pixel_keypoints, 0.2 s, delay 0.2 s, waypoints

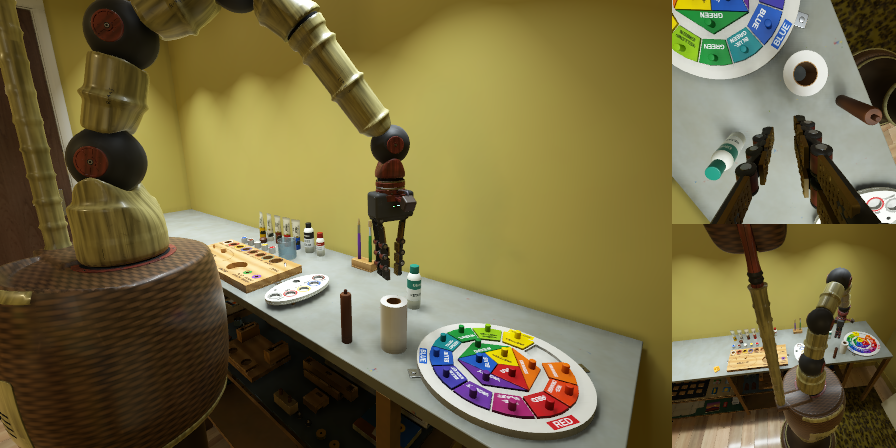R 127 101 764, 5 97 25, -94 12 -31, 24. Base. Camera 446, -3 -97 -25

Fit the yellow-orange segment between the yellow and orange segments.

R511479603520545601505550598 B500500500
